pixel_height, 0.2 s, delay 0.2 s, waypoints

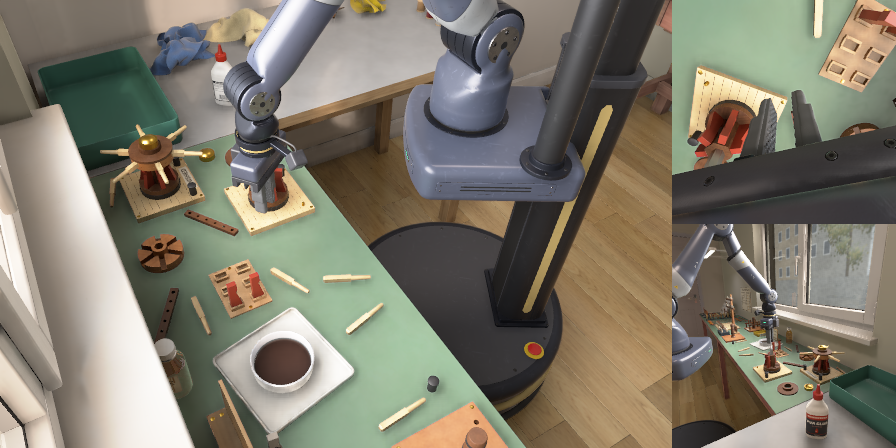R -120 716 752, 0 100 0, -38 0 -93, 18. Base. Camera 833, 0 72 70, 100 -1 0

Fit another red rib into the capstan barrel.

R262210116500482500500 B500499500
